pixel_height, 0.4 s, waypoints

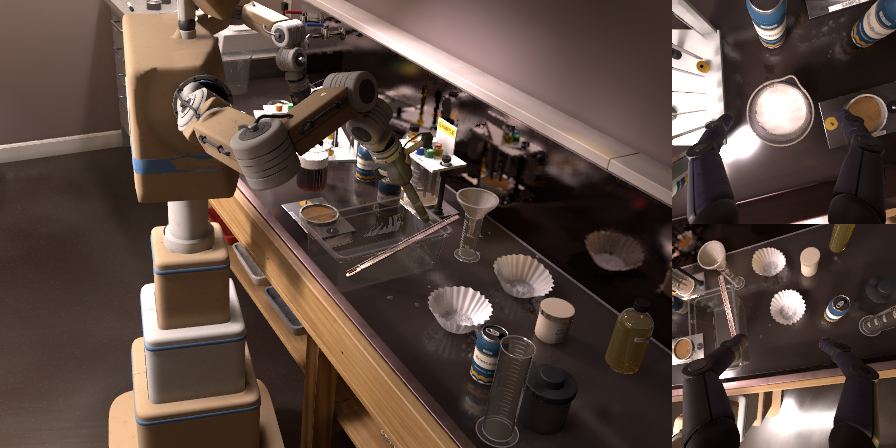R 206 689 1294, 48 82 31, 29 18 -94, 84, tips 0 -51 146, 0 50 146. L -6 875 2041, 32 94 7, 26 -2 -97, 121, tips 0 69 146, 0 -69 147. Base. Camera 1059, 3 50 86, 100 -7 0

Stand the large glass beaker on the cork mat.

R415200370500500500501t500500500i500500500 L313134169502502499501t500500500i500500499 B500500500
